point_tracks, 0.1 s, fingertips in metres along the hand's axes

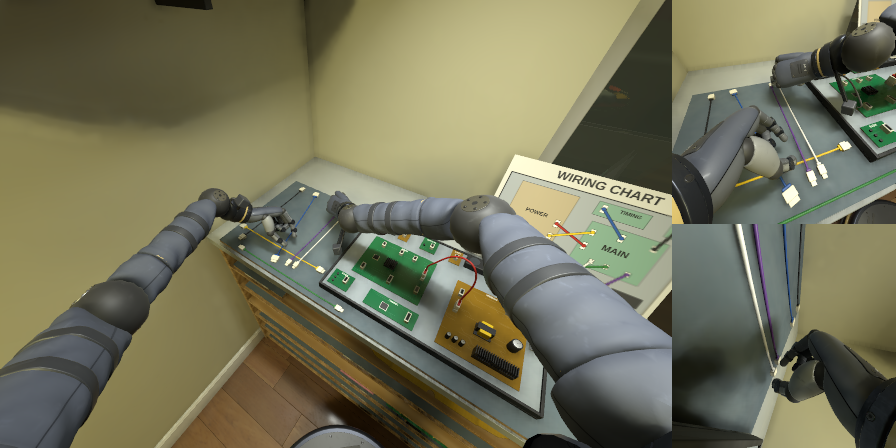R 38 -48 869, 45 -3 89, -82 -40 40, 12, tips 15 28 125, 15 66 126, 6 43 74, -10 40 66, -21 39 59. L -140 41 750, 48 81 34, -57 59 -57, 14, tips 15 -26 125, 15 -67 125, 6 -44 74, -10 -40 66, -22 -39 60. Base. Camera 625, 0 -70 -71
0: (329.7, 208.4, 0.762)
1: (350.0, 210.7, 0.863)
2: (342.3, 207.2, 0.876)
3 thumb: (0.015, 0.028, 0.125)
4 index: (0.015, 0.066, 0.126)
5 middle: (0.006, 0.043, 0.074)
6 ring: (-0.010, 0.040, 0.066)
7 little: (-0.021, 0.039, 0.059)
10: (264.2, 203.2, 0.708)
11: (283.8, 240.6, 0.740)
12: (291.6, 233.4, 0.759)
13 thumb: (0.015, -0.026, 0.125)
14 index: (0.015, -0.067, 0.125)
15 middle: (0.006, -0.044, 0.074)
16 ring: (-0.010, -0.040, 0.066)
17 little: (-0.022, -0.039, 0.060)
base: (0.000, 0.000, 0.000)

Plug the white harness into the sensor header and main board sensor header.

0: (328.4, 211.3, 0.772)
1: (348.9, 213.4, 0.872)
2: (341.2, 209.8, 0.885)
3 thumb: (0.014, 0.028, 0.125)
6 ring: (-0.010, 0.040, 0.067)
7 little: (-0.021, 0.039, 0.060)
10: (264.0, 203.2, 0.709)
11: (283.7, 240.5, 0.740)
12: (291.4, 233.5, 0.759)
13 thumb: (0.015, -0.027, 0.124)
15 middle: (0.006, -0.044, 0.073)
17 little: (-0.021, -0.039, 0.060)
